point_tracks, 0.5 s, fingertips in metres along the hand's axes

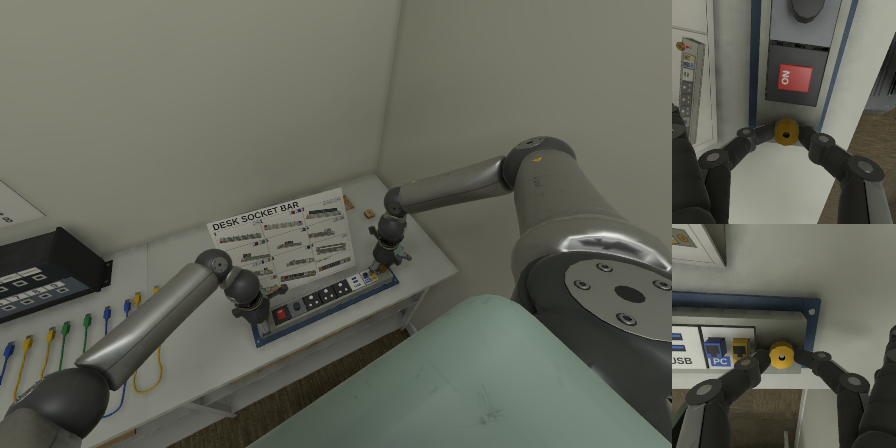R 162 148 886, 4 62 78, 84 -44 30, 20, tips 0 -21 144, 23 97 134, 0 16 146, -23 94 136. L -217 282 774, -2 61 80, 47 71 -53, 21, tips 0 23 144, 23 -98 133, 0 -16 146, -23 -101 130. Base. Head -30 50. Camera 839, 0 -64 -77
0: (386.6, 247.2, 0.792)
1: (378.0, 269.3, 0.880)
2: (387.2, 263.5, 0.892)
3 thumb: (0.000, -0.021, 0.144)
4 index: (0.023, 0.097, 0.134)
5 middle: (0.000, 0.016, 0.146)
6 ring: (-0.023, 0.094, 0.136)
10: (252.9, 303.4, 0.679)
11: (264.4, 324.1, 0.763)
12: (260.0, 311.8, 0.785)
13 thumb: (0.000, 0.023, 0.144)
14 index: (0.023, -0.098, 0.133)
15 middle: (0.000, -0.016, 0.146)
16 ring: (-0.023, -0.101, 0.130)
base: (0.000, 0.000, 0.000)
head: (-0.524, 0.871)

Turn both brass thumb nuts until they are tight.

0: (386.2, 245.5, 0.796)
1: (379.4, 265.2, 0.890)
2: (386.0, 268.2, 0.881)
3 thumb: (0.000, -0.005, 0.139)
4 index: (0.023, 0.089, 0.140)
5 middle: (0.000, -0.007, 0.136)
6 ring: (-0.023, 0.081, 0.144)
10: (248.4, 305.8, 0.675)
11: (259.9, 321.5, 0.768)
12: (265.3, 314.7, 0.779)
13 thumb: (0.000, 0.008, 0.139)
14 index: (0.023, -0.087, 0.141)
15 middle: (0.000, 0.006, 0.136)
16 ring: (-0.023, -0.088, 0.139)
